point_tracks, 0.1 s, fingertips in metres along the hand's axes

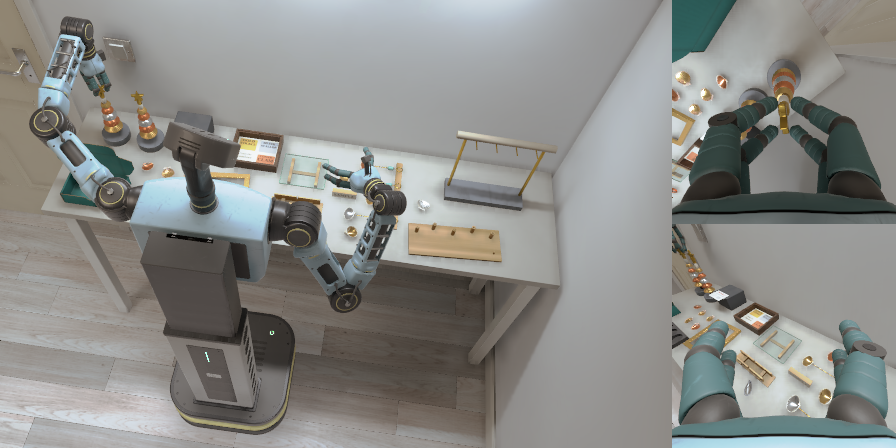R 33 -171 1690, -48 -53 70, 87 -39 31, 112, tips 19 -66 131, 19 66 131, -19 66 131, -19 -66 131. L -738 -425 1838, -7 53 84, -62 -68 38, 12, tips 19 14 131, 19 -14 131, -19 -14 131, -19 14 131. Base. Camera 1608, 6 -53 -85
0: (368.4, 183.4, 1.606)
1: (326.4, 171.3, 1.670)
2: (366.2, 155.0, 1.710)
3 thumb: (0.019, -0.066, 0.131)
4 index: (0.019, 0.066, 0.131)
5 middle: (-0.019, 0.066, 0.131)
6 ring: (-0.019, -0.066, 0.131)
10: (86.6, 56.6, 1.737)
11: (95.4, 83.3, 1.845)
12: (100.2, 89.4, 1.832)
13 thumb: (0.019, 0.014, 0.131)
14 index: (0.019, -0.014, 0.131)
15 middle: (-0.019, -0.014, 0.131)
16 ring: (-0.019, 0.014, 0.131)
base: (0.000, 0.000, 0.000)

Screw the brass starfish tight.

10: (86.6, 56.5, 1.737)
11: (93.7, 81.5, 1.848)
12: (101.9, 91.1, 1.829)
13 thumb: (0.019, 0.026, 0.131)
14 index: (0.019, -0.027, 0.131)
15 middle: (-0.019, -0.026, 0.131)
16 ring: (-0.019, 0.026, 0.131)
